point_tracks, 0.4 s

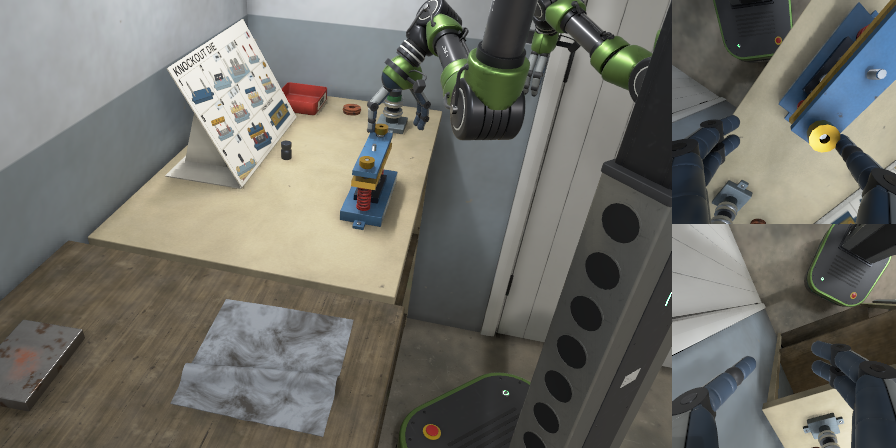R 511 -359 1467, -4 83 56, -50 47 -73, 60, tips 0 -39 145, 12 38 146, -12 38 146. L 138 -227 1288, -4 83 55, -95 14 -29, 100, tips 0 62 145, 12 -55 147, -12 -56 147. Base. Camera 671, 4 -83 -56
0: (544.7, 36.8, 1.400)
1: (536.8, 79.5, 1.496)
2: (529.4, 88.4, 1.438)
3: (0.000, -0.039, 0.145)
4: (0.012, 0.038, 0.146)
5: (-0.012, 0.038, 0.146)
10: (401.5, 71.0, 1.221)
11: (371.2, 125.4, 1.271)
12: (419.9, 120.5, 1.305)
13: (0.000, 0.062, 0.145)
14: (0.012, -0.055, 0.147)
15: (-0.012, -0.056, 0.147)
base: (0.000, 0.000, 0.000)

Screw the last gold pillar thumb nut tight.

0: (544.7, 37.0, 1.402)
1: (536.8, 79.6, 1.498)
2: (529.3, 88.5, 1.439)
3: (0.000, -0.040, 0.145)
4: (0.012, 0.037, 0.146)
5: (-0.012, 0.037, 0.146)
10: (410.7, 68.6, 1.238)
11: (382.3, 122.3, 1.288)
12: (426.9, 117.8, 1.320)
13: (0.000, 0.053, 0.146)
14: (0.012, -0.056, 0.146)
